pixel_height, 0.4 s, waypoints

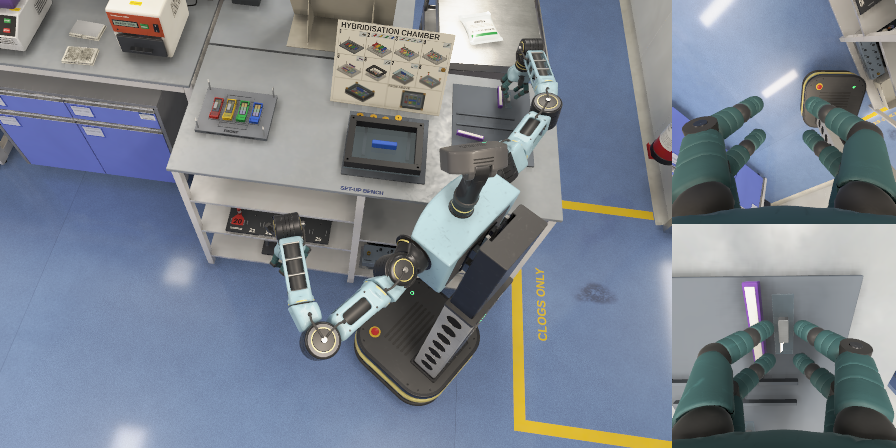R 712 1602 1467, 0 100 1, 99 0 -12, 17, tips 19 -17 131, 19 17 131, -19 17 131, -19 -17 131. L -90 1498 696, 0 100 0, 69 0 72, 38, tips 19 27 131, 19 -27 131, -19 -27 131, -19 27 131. Base. Camera 1660, 2 88 48, 100 -3 0

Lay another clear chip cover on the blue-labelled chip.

R509096027499499501497t500501500i500499500m500499500r500501500 L290261162500500500499i500499500m500499500r500500500
